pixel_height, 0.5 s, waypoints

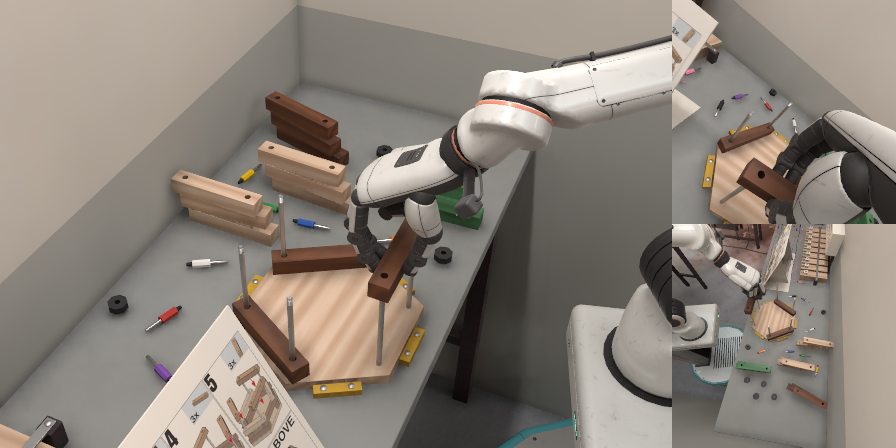R 79 771 820, 4 100 2, -91 3 41, 24, tips 21 45 176, 33 90 178, 9 90 178, -14 61 80, -31 60 72. Base. Camera 969, 0 65 76, 100 0 0

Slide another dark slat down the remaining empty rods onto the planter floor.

R393265186500500500485t504537485i497480493m499481492r500500500l501499501 B500501500
